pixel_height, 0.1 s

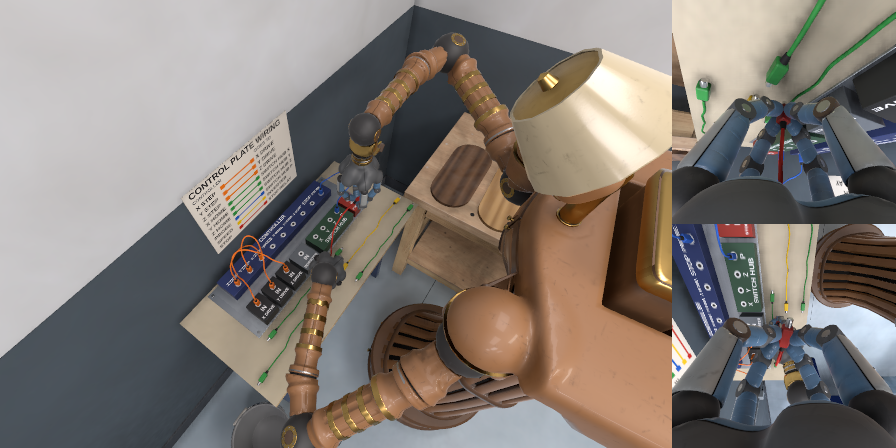R 60 866 646, -2 100 -3, 17 -3 -99, 13, tips 0 -16 176, 13 9 175, 1 17 175, -13 -8 174. L -39 1173 549, 3 87 50, -75 35 -56, 9, tips 0 14 177, 15 0 179, 0 -15 178, -13 0 178. Base. Camera 1221, -1 84 54, 100 1 0

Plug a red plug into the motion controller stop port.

R357206309491500507487t503527479i464472468m489464471r531528474 L328264080500503500491t500481487i467500477m500529480r529499479 B500500500
